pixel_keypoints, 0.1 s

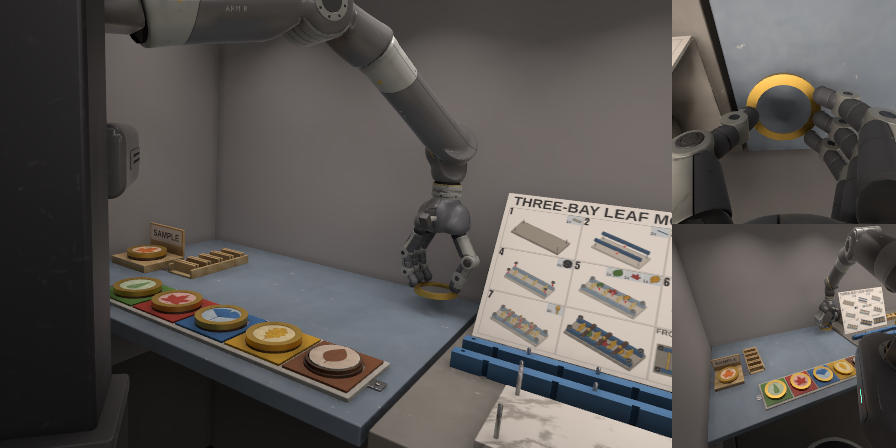R 217 117 1010, -6 98 18, -78 -16 61, 64, tips 0 -42 175, 30 41 178, 0 45 178, -30 38 178. Base. Camera 358, 7 -98 -19

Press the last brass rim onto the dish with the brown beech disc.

R595500467606590470576579462t500518496i500492498m500486498r500494499 B500500500
